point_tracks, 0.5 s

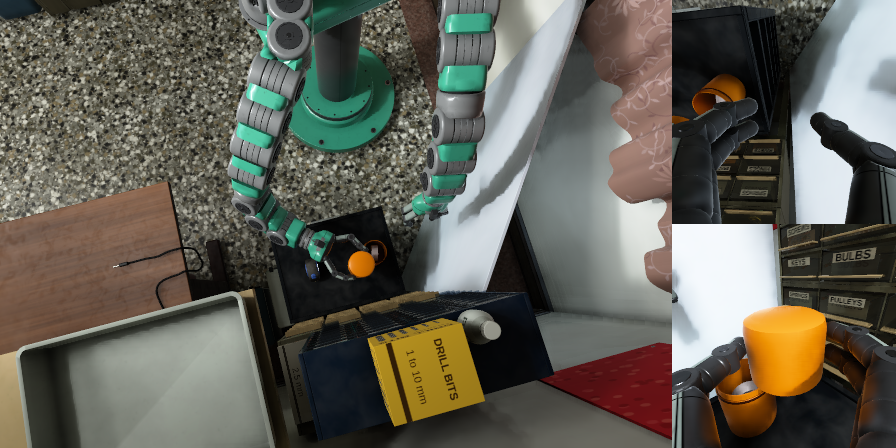R 62 111 1203, 91 42 -7, -42 89 -15, 69, tips 0 -42 145, 12 44 147, -12 44 147. L 242 -16 1181, -2 35 93, 99 -11 7, 49, tips 0 34 145, 12 -32 147, -12 -32 146. Camera 1859, 0 -16 -99
0: (318.9, 243.9, 1.211)
1: (362.6, 247.5, 1.209)
2: (349.9, 275.2, 1.196)
3: (0.000, -0.042, 0.145)
4: (0.012, 0.044, 0.147)
5: (-0.012, 0.044, 0.147)
10: (430.2, 200.4, 1.069)
11: (432.0, 216.2, 1.184)
12: (408.2, 218.9, 1.179)
13: (0.000, 0.034, 0.145)
14: (0.012, -0.032, 0.147)
15: (-0.012, -0.032, 0.146)

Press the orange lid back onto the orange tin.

0: (332.3, 237.9, 1.223)
1: (375.0, 236.6, 1.223)
2: (368.7, 260.8, 1.211)
3: (0.000, -0.008, 0.136)
4: (0.012, 0.016, 0.142)
5: (-0.012, 0.016, 0.142)
10: (431.3, 199.5, 1.069)
11: (433.1, 215.0, 1.184)
12: (409.3, 217.7, 1.180)
14: (0.012, -0.033, 0.147)
15: (-0.012, -0.033, 0.146)
